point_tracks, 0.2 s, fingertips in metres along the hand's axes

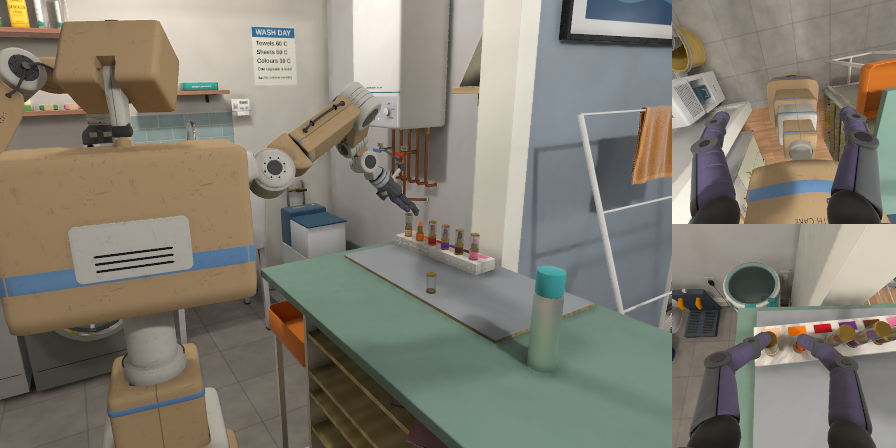R 235 -43 1473, 66 59 48, 42 24 -88, 30, tips 0 -24 146, 0 23 147. L -604 -115 1245, 2 96 27, 93 -12 34, 126, tips 0 75 146, 0 -74 147. Base. Camera 501, -2 -96 -27
0: (386.7, 185.6, 1.416)
1: (405.3, 207.7, 1.495)
2: (414.2, 211.1, 1.451)
3 thumb: (0.000, -0.024, 0.146)
4 index: (0.000, 0.023, 0.147)
10: (100.8, 134.1, 1.212)
11: (137.5, 177.6, 1.269)
12: (77.2, 182.2, 1.220)
13 thumb: (0.000, 0.075, 0.146)
14 index: (0.000, -0.074, 0.147)
base: (0.000, 0.000, 0.000)

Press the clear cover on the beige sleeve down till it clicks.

0: (387.2, 188.1, 1.416)
1: (405.8, 210.1, 1.494)
2: (414.7, 213.5, 1.451)
10: (100.9, 134.2, 1.213)
11: (137.5, 177.6, 1.270)
12: (77.2, 182.2, 1.221)
